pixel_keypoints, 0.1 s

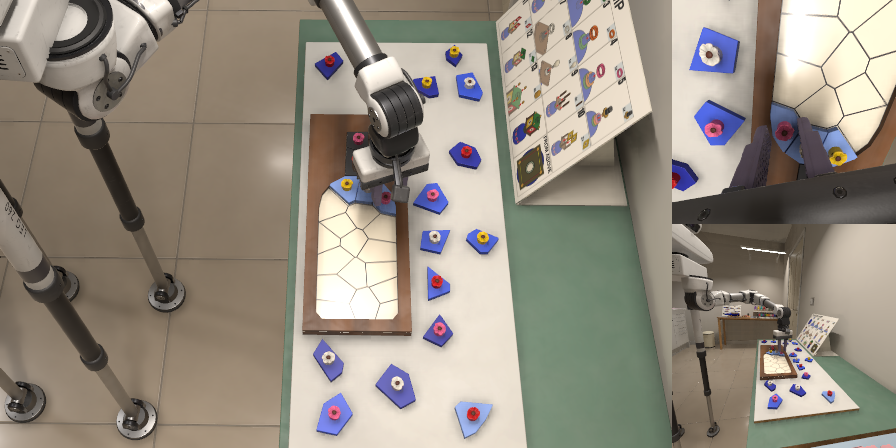R 85 -49 1393, 0 50 87, -94 29 -17, 28. Base. Camera 1246, 0 -50 -86

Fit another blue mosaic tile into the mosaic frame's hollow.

R564417480573472481546485481 B500500500
